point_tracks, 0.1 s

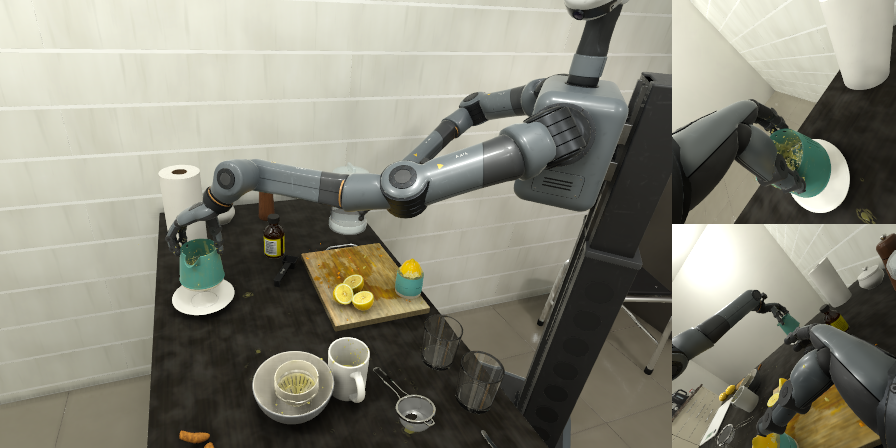R 136 -38 1154, -11 59 -80, -99 -9 8, 96, tips 17 -19 119, 30 112 120, 6 113 121, -19 113 117. L -322 52 1011, -6 87 48, 99 10 -7, 76, tips 16 2 124, 27 -88 125, 6 -93 124, -16 -86 121. Camera 702, 5 -88 -48
0: (386.2, 185.6, 1.250)
1: (407.0, 210.7, 1.150)
2: (363.9, 207.1, 1.159)
3: (0.017, -0.019, 0.119)
4: (0.030, 0.112, 0.120)
5: (0.006, 0.113, 0.121)
6: (-0.019, 0.113, 0.117)
10: (193.4, 199.2, 0.953)
11: (218.3, 247.1, 1.008)
12: (179.1, 242.8, 1.014)
13: (0.016, 0.002, 0.124)
14: (0.027, -0.088, 0.125)
15: (0.006, -0.093, 0.124)
16: (-0.016, -0.086, 0.121)

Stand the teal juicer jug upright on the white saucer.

0: (386.3, 185.6, 1.250)
1: (407.1, 210.7, 1.150)
2: (364.0, 207.1, 1.159)
4: (0.030, 0.113, 0.120)
6: (-0.018, 0.113, 0.117)
10: (193.6, 200.9, 0.955)
11: (215.4, 248.3, 1.010)
12: (182.2, 244.6, 1.016)
13: (0.018, -0.032, 0.123)
14: (0.026, -0.069, 0.124)
15: (0.006, -0.082, 0.124)
16: (-0.016, -0.081, 0.121)
